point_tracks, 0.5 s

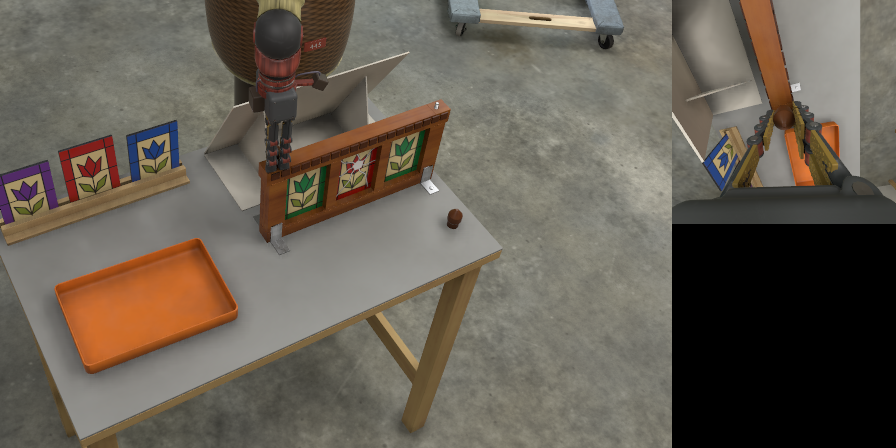R -118 -133 1588, -8 66 75, 34 72 -60, 29. Base. Camera 1354, 9 -65 -75
0: (274.9, 105.6, 1.498)
1: (269.6, 144.9, 1.603)
2: (277.1, 162.2, 1.574)
base: (0.000, 0.000, 0.000)

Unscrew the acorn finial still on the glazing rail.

0: (274.7, 104.9, 1.500)
1: (268.1, 152.6, 1.589)
2: (278.7, 153.2, 1.590)
